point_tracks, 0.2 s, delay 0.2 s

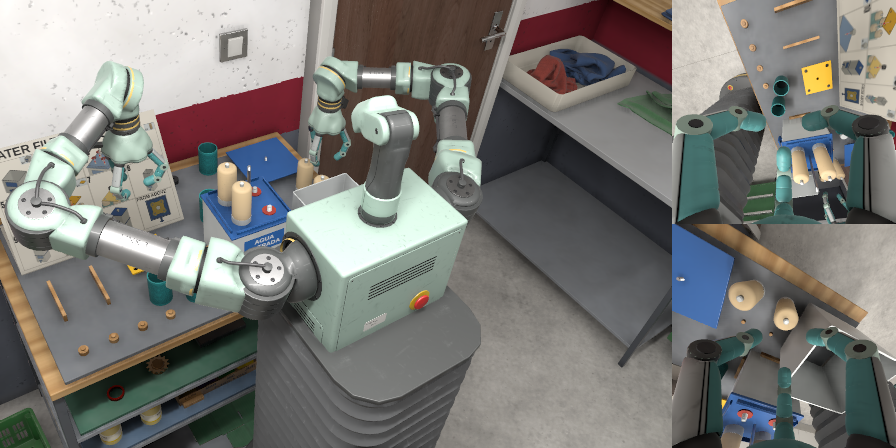R -34 -184 1739, -11 72 68, 53 62 -58, 57, tips 0 -36 147, 32 18 146, -31 19 146. L -415 -75 1340, -10 72 68, -76 -50 41, 43, tips 0 30 132, 26 -15 132, -26 -15 132. Base. Camera 2065, 11 -72 -68
0: (326.7, 115.7, 1.657)
1: (314.6, 145.4, 1.762)
2: (329.7, 161.8, 1.717)
3: (0.000, -0.036, 0.147)
4: (0.032, 0.018, 0.146)
5: (-0.031, 0.019, 0.146)
10: (125.0, 138.4, 1.258)
11: (122.0, 178.7, 1.353)
12: (141.6, 193.6, 1.327)
13: (0.000, 0.030, 0.132)
14: (0.026, -0.015, 0.132)
15: (-0.026, -0.015, 0.132)
base: (0.000, 0.000, 0.000)

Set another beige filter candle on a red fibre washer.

0: (326.8, 128.8, 1.693)
1: (314.9, 157.3, 1.797)
2: (329.8, 173.5, 1.753)
4: (0.032, 0.019, 0.146)
10: (124.9, 138.4, 1.258)
11: (122.0, 178.7, 1.353)
12: (141.6, 193.5, 1.327)
14: (0.025, -0.015, 0.132)
